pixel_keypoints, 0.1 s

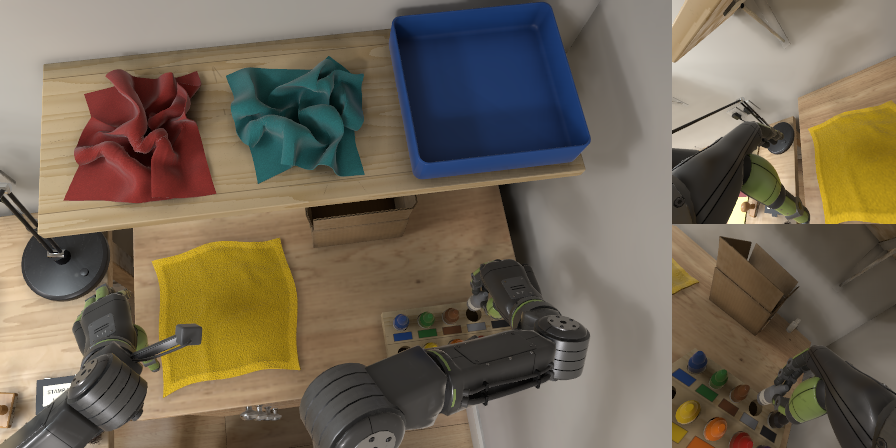R 240 117 950, -2 30 95, -19 -94 29, 9, tips 15 34 124, 23 58 125, 6 58 125, -10 43 56, -22 42 51. L -292 155 859, -1 32 95, 50 82 -27, 96, tips 15 12 123, 21 -106 124, 4 -106 125, -13 -107 122, -28 -104 102. Base. Camera 1044, 1 -32 -95

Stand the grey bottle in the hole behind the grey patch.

R670599499649629500645611497t501513496i499493497m500494497r500500500l500500500 L272634500 B500500500
